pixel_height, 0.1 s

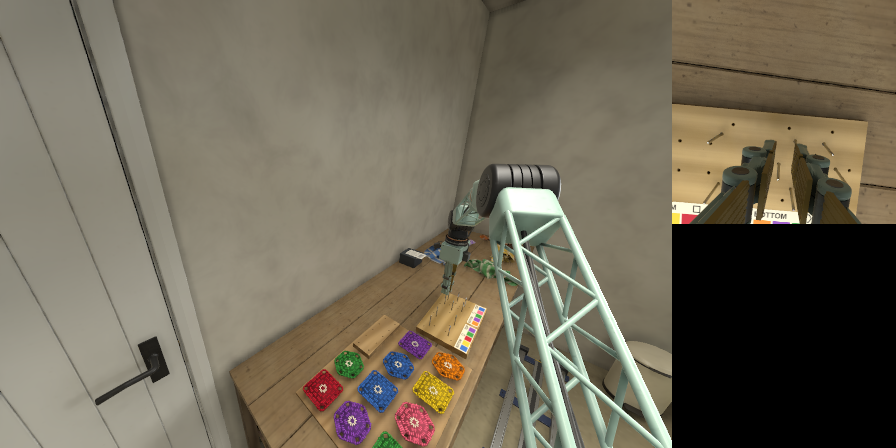R 523 646 890, 0 100 1, 72 -1 70, 20. Base. Camera 776, 0 34 94, 100 0 0

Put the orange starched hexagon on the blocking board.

R446289125499500501500 B500500500
